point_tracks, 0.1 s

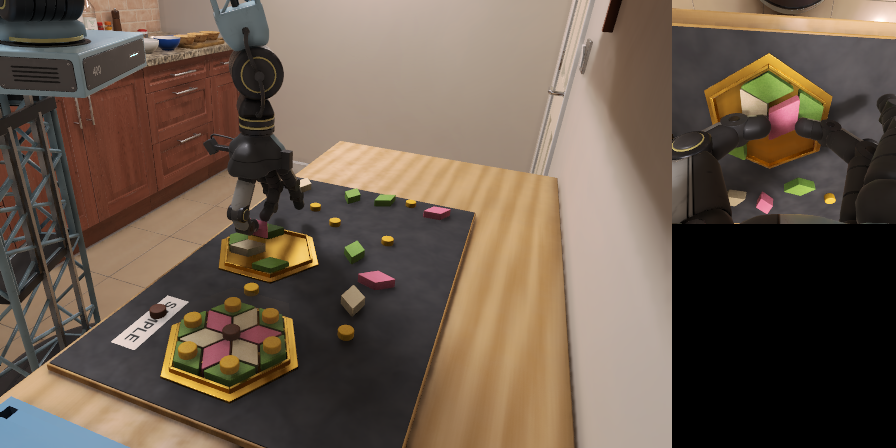R -143 -1 905, -5 89 46, 36 -41 84, 25, tips 0 -27 158, 30 110 168, 0 22 160, -30 110 168. Camera 478, 5 -89 -46
0: (256.8, 161.8, 0.850)
1: (252.1, 227.8, 0.886)
2: (264.1, 217.7, 0.924)
3: (0.000, -0.027, 0.158)
4: (0.030, 0.110, 0.168)
5: (0.000, 0.022, 0.160)
6: (-0.030, 0.110, 0.168)

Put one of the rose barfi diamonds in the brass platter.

0: (257.2, 167.0, 0.853)
1: (254.6, 230.7, 0.896)
2: (262.7, 223.7, 0.922)
3: (0.000, -0.024, 0.157)
5: (0.000, 0.019, 0.159)
